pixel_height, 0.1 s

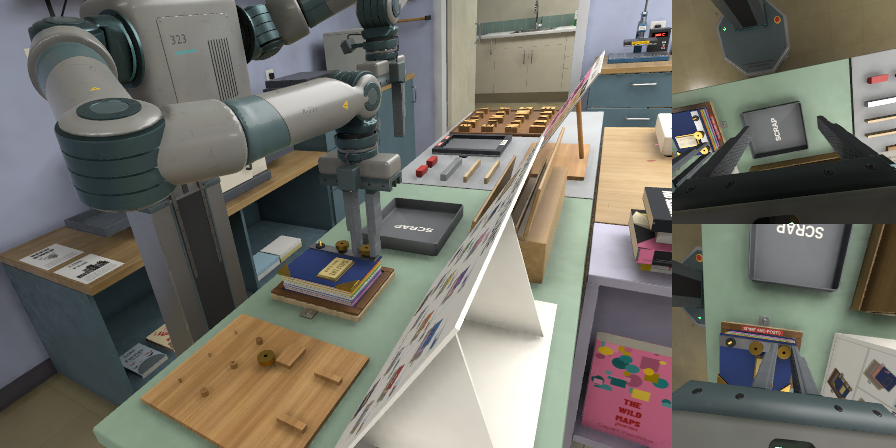R 13 359 661, 0 100 0, 86 0 -52, 23. L 84 240 921, 0 100 1, 55 -1 84, 121. Camera 431, -5 42 90, 99 11 0

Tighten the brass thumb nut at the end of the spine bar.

R365246072500495500510 L385139191
